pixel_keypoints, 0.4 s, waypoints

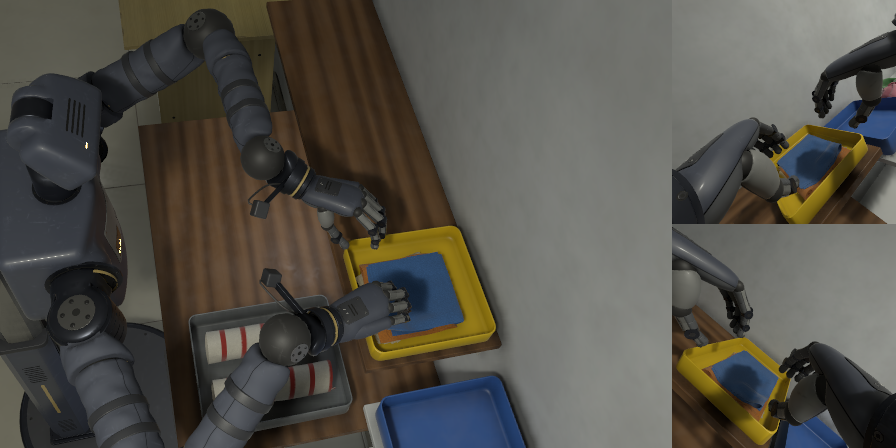R 69 140 1191, 33 25 91, 81 -57 -14, 42, tips 15 18 125, 21 76 126, 4 76 125, -12 76 122, -27 78 109. L 40 31 1257, 36 72 60, -90 10 43, 43, tips 15 -18 124, 21 -76 125, 4 -76 125, -13 -76 122, -28 -78 109. Base. Camera 2424, 12 -53 -84

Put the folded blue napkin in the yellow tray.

R509606492513643493549607492t500494500i500506500m500505500r500506500l500505500 L484431502491510505528505502t500505500i500495500m500495500r500495500l500495500 B500500500
